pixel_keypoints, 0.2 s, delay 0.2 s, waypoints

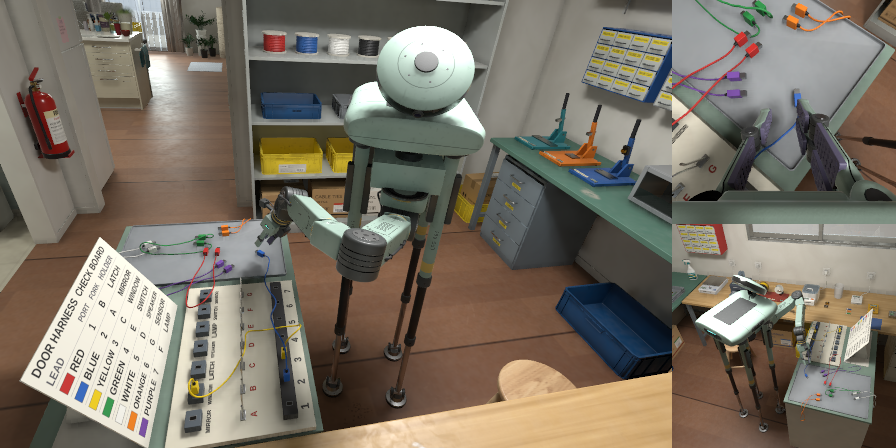R -241 52 1279, -48 50 72, 63 -37 68, 32. Base. Camera 861, 7 -84 -54

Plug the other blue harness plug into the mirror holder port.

R441499547420530540432517545 B500500500
